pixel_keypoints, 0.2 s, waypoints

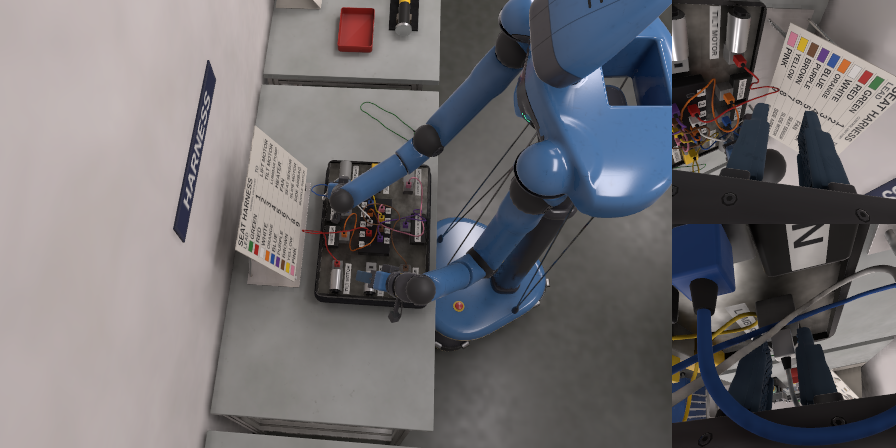R 26 -135 2080, 4 -29 96, -100 -7 2, 24. L 82 149 1717, -58 -8 81, -79 -20 -59, 28. Base. Camera 1986, -4 -40 -91

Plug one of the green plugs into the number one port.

R511451487513442490500438487 L556587500 B500500500
